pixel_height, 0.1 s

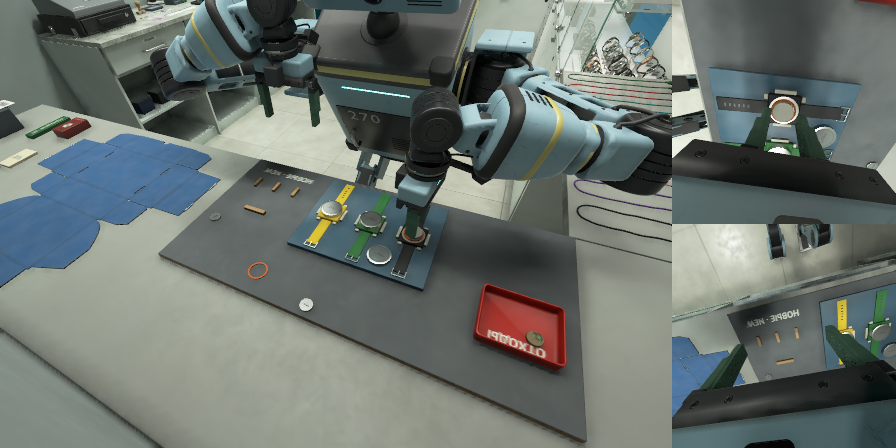R -115 313 647, 0 100 0, 89 0 -45, 110. L 129 427 414, 0 100 0, -54 0 -84, 35. Base. Camera 493, -4 71 70, 100 5 0

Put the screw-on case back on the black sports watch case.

R290114180 L407225068500496500520 B500500500
